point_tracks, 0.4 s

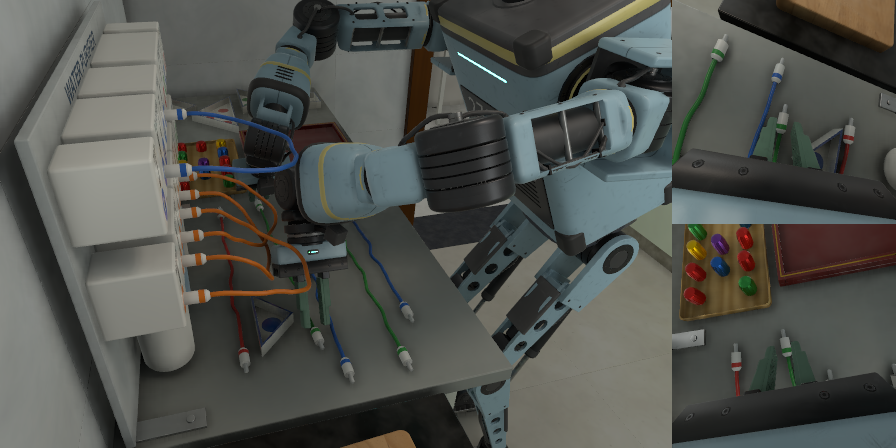R -166 -64 1100, -20 41 89, 94 -17 29, 21. L -33 149 807, 10 100 2, -93 10 -35, 21. Base. Camera 1409, 1 -83 -56
0: (262.2, 164.6, 0.994)
1: (248.5, 194.6, 1.094)
2: (267.3, 191.7, 1.106)
10: (306.7, 241.9, 0.804)
11: (301.7, 319.4, 0.800)
12: (326.4, 315.2, 0.814)
base: (0.000, 0.000, 0.000)

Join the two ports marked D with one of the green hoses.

0: (261.3, 174.4, 1.014)
1: (248.3, 202.8, 1.115)
2: (266.8, 199.8, 1.127)
10: (308.5, 253.8, 0.807)
11: (303.2, 331.2, 0.802)
12: (327.8, 326.9, 0.817)
